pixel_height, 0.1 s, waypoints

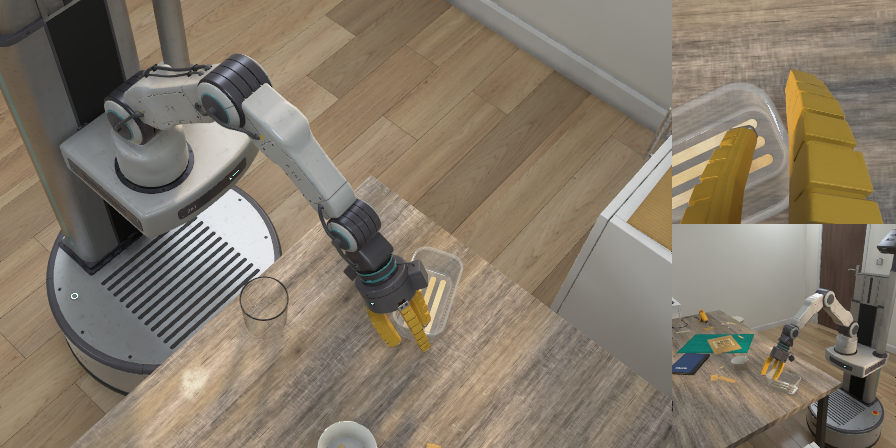R 177 1316 612, 45 81 -37, -52 -10 -85, 47. Camera 1352, 3 85 53, 100 -4 0

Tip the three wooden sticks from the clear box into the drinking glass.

R414335037500502500460
